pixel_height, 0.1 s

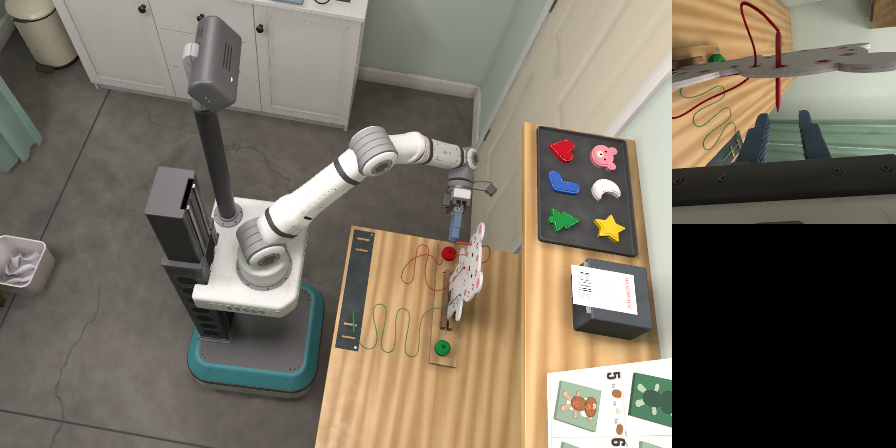R 416 1338 673, -15 26 -95, -8 -97 -25, 30. Base. Camera 1615, 6 89 46, 100 -7 0

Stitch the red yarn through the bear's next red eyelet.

R457239271499503491500 B500500500
